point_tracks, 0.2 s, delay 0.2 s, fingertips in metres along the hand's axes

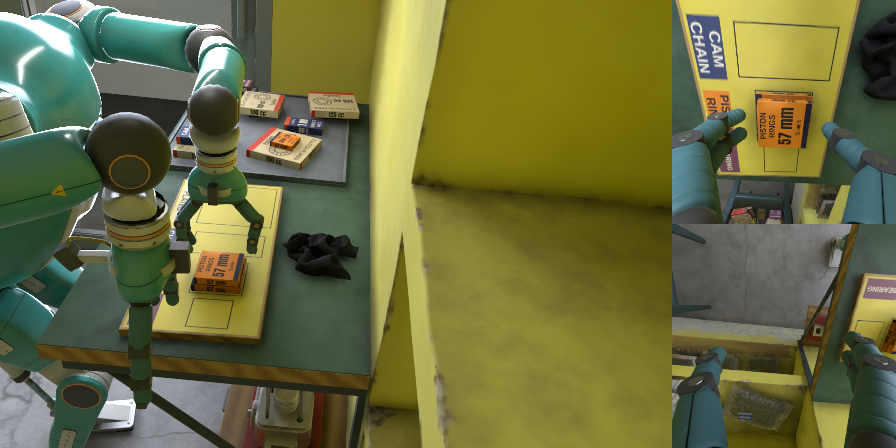R -205 129 640, -9 82 57, -11 -57 81, 126, tips 0 -75 146, 12 74 147, -12 74 147. L -190 32 937, -8 82 57, 100 7 3, 84, tips 0 51 145, 12 -50 146, -12 -50 147. Base. Camera 654, 9 -82 -57
0: (141.5, 254.0, 0.572)
1: (141.4, 391.3, 0.581)
2: (161.6, 294.3, 0.700)
3 thumb: (0.000, -0.075, 0.146)
4 index: (0.012, 0.074, 0.147)
5 middle: (-0.012, 0.074, 0.147)
10: (216.4, 179.5, 0.869)
11: (251.2, 244.7, 0.939)
12: (187.5, 240.2, 0.935)
13 thumb: (0.000, 0.051, 0.145)
14 index: (0.012, -0.050, 0.146)
15 middle: (-0.012, -0.050, 0.147)
base: (0.000, 0.000, 0.000)

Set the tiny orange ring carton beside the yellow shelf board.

0: (141.7, 253.6, 0.573)
1: (141.6, 390.9, 0.581)
2: (161.7, 294.1, 0.700)
10: (235.4, 145.6, 0.938)
11: (265.5, 209.9, 1.006)
12: (206.9, 202.9, 1.007)
13 thumb: (0.000, 0.052, 0.145)
